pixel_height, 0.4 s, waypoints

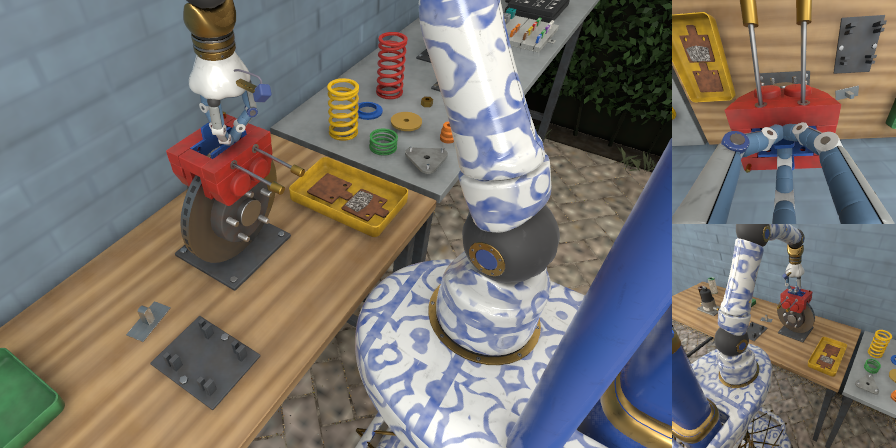R -186 476 697, -4 100 3, -92 -3 -39, 1, tips 0 -8 145, 6 1 146, -9 6 147. Base. Camera 780, -1 70 71, 100 2 0

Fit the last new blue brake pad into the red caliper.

R229139295500500500505t500497500i503501500m498502500 B500500500
